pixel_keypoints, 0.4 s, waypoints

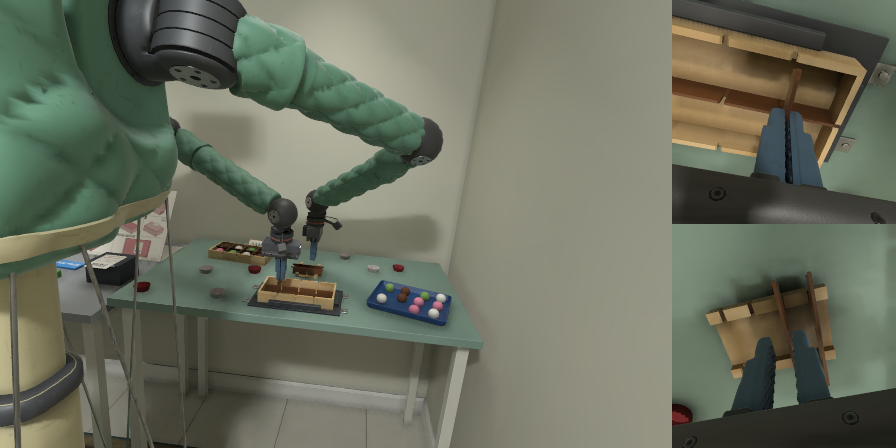R -85 120 1361, -9 96 25, -8 25 -97, 16. L -173 162 1138, -8 93 36, -99 -11 5, 2. Base. Camera 541, 9 -96 -26

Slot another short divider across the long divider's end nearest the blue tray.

R479503501477547501476552501 L445526501442578500447578501 B500500500
